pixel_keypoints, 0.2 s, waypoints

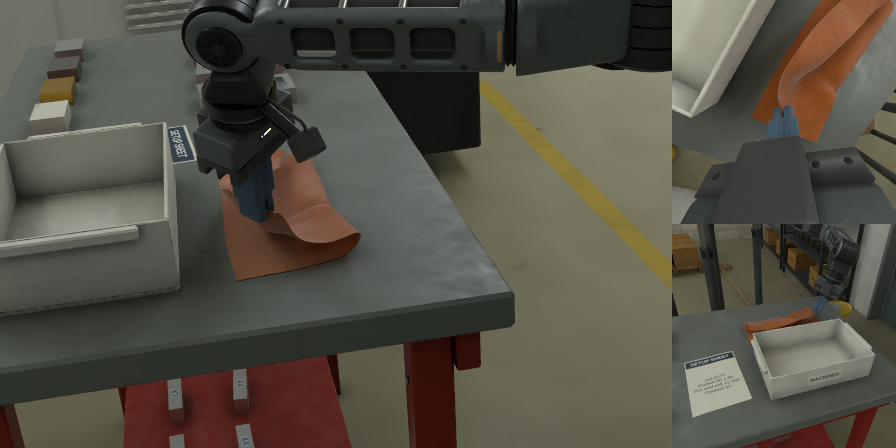R -82 -20 1048, 5 70 72, 55 -62 56, 3. Camera 1345, -8 -90 -42

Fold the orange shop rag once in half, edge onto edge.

R400376503407512507417495504
